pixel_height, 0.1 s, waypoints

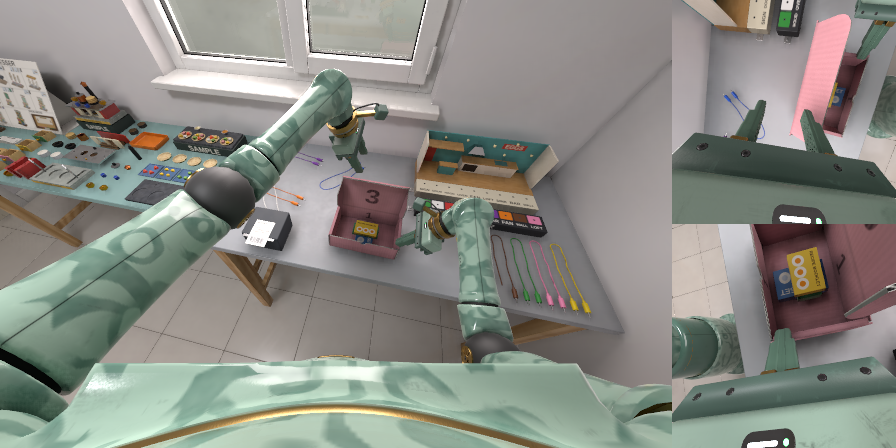R 193 574 345, -54 83 15, 25 -1 97, 0. L 68 396 501, 38 90 19, -24 30 -93, 50. Base. Head 0 54. Camera 653, 0 81 58, 100 0 0

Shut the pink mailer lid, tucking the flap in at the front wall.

R399243069498500498500 L360158255500500500500 B500499500 E501500
